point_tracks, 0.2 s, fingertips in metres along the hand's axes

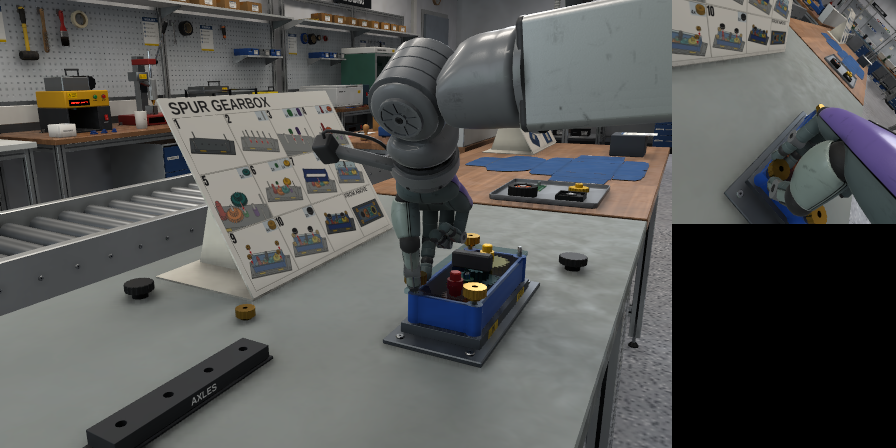R 89 55 622, 1 97 25, 30 -24 92, 16, tips 14 31 122, 24 61 123, 6 63 122, -8 28 65, -17 30 57. Base. Camera 1137, -2 -97 -25
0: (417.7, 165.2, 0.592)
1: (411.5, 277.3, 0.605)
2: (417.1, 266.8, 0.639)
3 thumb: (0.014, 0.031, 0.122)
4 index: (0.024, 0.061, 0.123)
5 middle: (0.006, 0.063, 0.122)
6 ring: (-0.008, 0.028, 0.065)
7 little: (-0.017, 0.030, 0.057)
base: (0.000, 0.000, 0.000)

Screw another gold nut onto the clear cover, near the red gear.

0: (415.6, 164.3, 0.592)
1: (408.0, 273.3, 0.615)
2: (419.8, 268.4, 0.630)
3 thumb: (0.017, 0.048, 0.116)
4 index: (0.022, 0.053, 0.121)
5 middle: (0.006, 0.057, 0.120)
6 ring: (-0.009, 0.028, 0.064)
7 little: (-0.016, 0.030, 0.059)
